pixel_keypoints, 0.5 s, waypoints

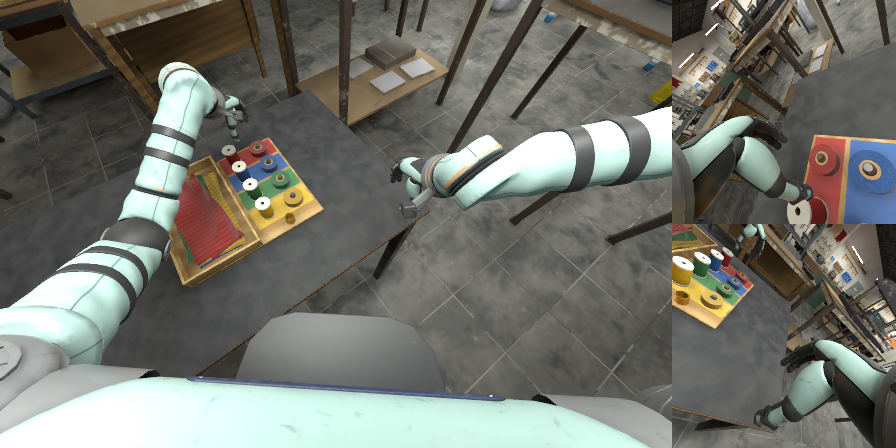R 137 -63 499, 1 44 90, -27 -86 43, 65, tips 13 0 105, 18 78 106, 4 78 106. L -252 -253 648, 1 44 90, -6 90 -44, 62, tips 13 -2 105, 17 -76 105, 3 -76 106. Base. Camera 582, -1 -44 -90

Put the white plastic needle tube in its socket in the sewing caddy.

R583390498574480496557426501t500499500i500500500m500500500 L334326422361406435367372434t500501500i500500500m500500500 B500500500
